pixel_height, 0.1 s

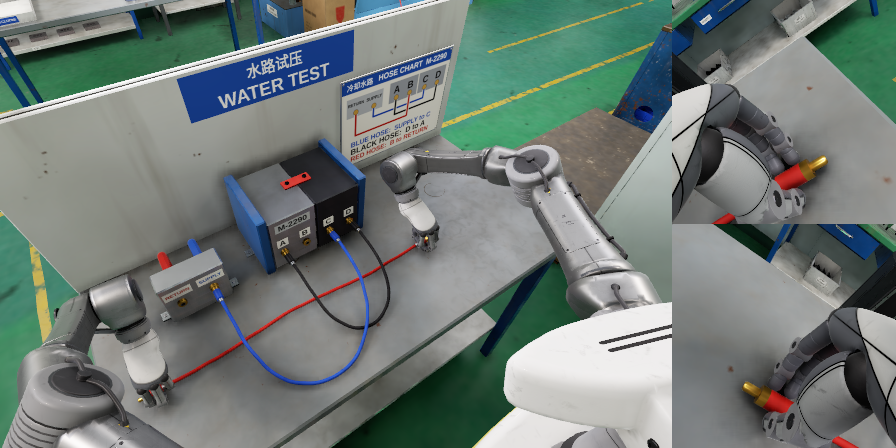R 238 860 713, 6 100 3, 53 0 -85, 20, tips 16 32 134, 26 67 136, 7 69 135, -11 43 72. L -404 860 297, -5 100 -4, -54 0 84, 21, tips 15 -32 134, 26 -70 135, 7 -69 135, -11 -44 72. Base. Camera 876, -1 74 67, 100 1 0

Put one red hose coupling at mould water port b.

R421240014500500500492t501504500i500494500m500496501r500500500 L155389014500500500493t501498500i500504500m500505500r500500500
